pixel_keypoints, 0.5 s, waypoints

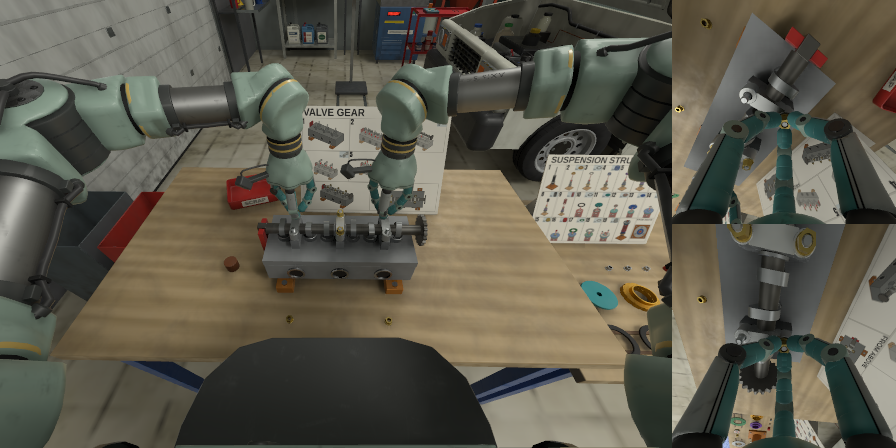R 109 -32 564, 0 67 74, 35 -69 63, 9, tips 0 -12 147, 11 6 147, -11 7 147. L -90 -34 565, 0 67 74, -90 -32 28, 10, tips 0 13 146, 10 -6 147, -12 -6 147. Base. Head 0 48. Camera 1415, 0 -67 -75

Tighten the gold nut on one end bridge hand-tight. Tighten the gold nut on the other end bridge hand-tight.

R557410501543478517552477486t500511495i488494494m513491492 L452409501460471505458481496t500491496i488508493m513507492 B500500500 E500499
